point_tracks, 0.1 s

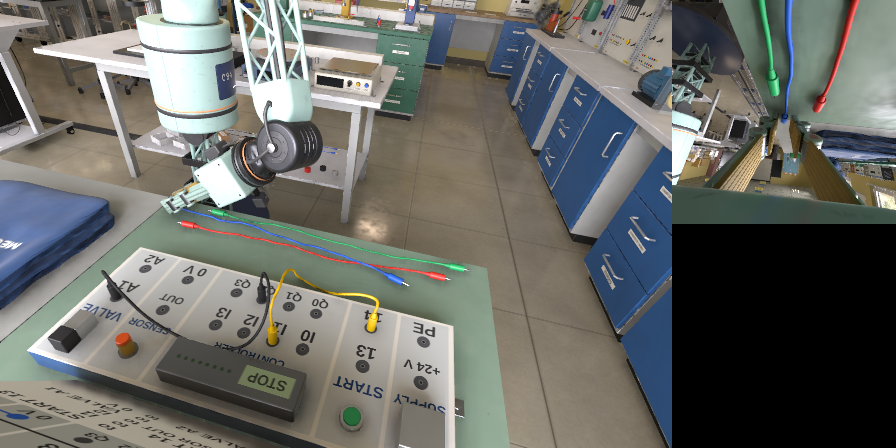R -350 -53 769, -81 24 54, -35 55 -76, 24. Camera 1279, 8 -79 -61
0: (210.2, 182.8, 0.705)
1: (183.6, 194.3, 0.786)
2: (169.9, 204.0, 0.753)

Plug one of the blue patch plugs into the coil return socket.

0: (210.3, 183.7, 0.706)
1: (182.2, 196.1, 0.783)
2: (171.7, 203.7, 0.758)
